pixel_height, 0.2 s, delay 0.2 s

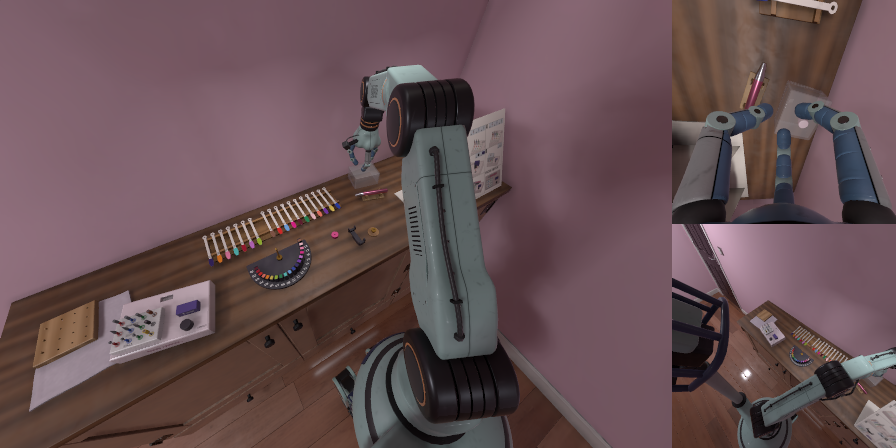R 98 508 689, -4 100 7, -13 -8 99, 30, tips 0 -23 147, 20 11 147, -20 11 147. Base. Head -31 52. Camera 645, 0 78 62, 100 0 0

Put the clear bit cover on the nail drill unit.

R362161138500500500499t500500500i500500500m500500500 B500500500
